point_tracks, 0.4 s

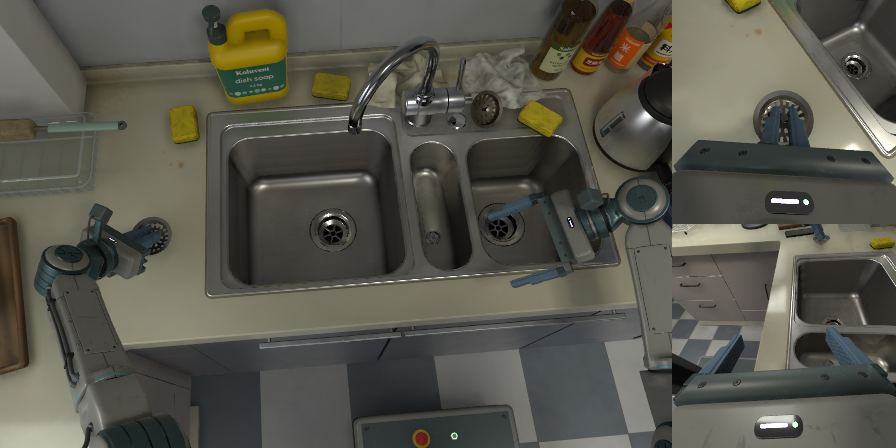R 287 41 884, -85 35 40, -20 -91 37, 110. L -356 21 1012, 34 -26 90, 87 47 -19, 11. Camera 1798, 0 -37 -93
0: (580.1, 222.2, 0.837)
1: (518.9, 284.1, 0.861)
2: (493.9, 212.3, 0.908)
10: (103.3, 253.7, 0.904)
11: (155.6, 237.7, 1.009)
12: (142.8, 230.2, 1.015)

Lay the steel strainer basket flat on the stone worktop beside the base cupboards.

0: (580.2, 222.1, 0.837)
1: (519.0, 283.9, 0.861)
2: (494.0, 212.1, 0.908)
10: (104.3, 254.4, 0.907)
11: (154.1, 237.2, 1.013)
12: (145.6, 232.3, 1.017)
